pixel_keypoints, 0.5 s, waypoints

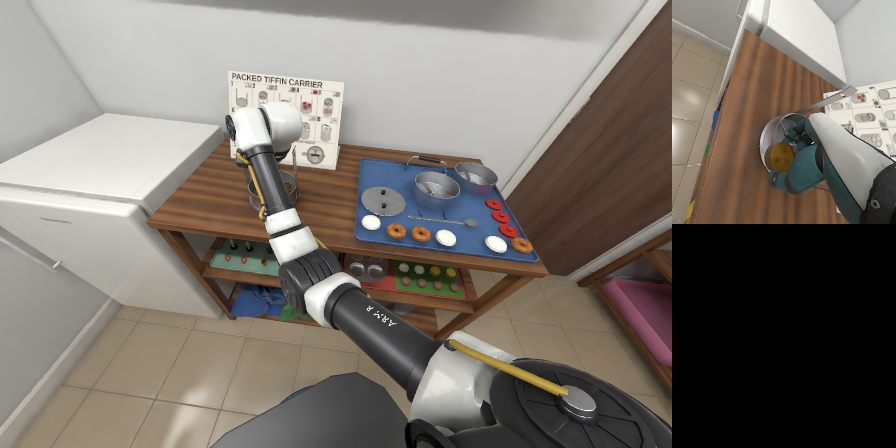R -178 -94 628, 14 67 73, -83 -32 45, 28, tips 15 17 124, 14 75 126, 7 45 62, -10 42 56, -22 42 51. Base. Head -25 40. Camera 507, 6 -68 -73

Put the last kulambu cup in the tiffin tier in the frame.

R411380546433437552424436534t500509499i501491499m500500500r500500500l500500500 B500500500
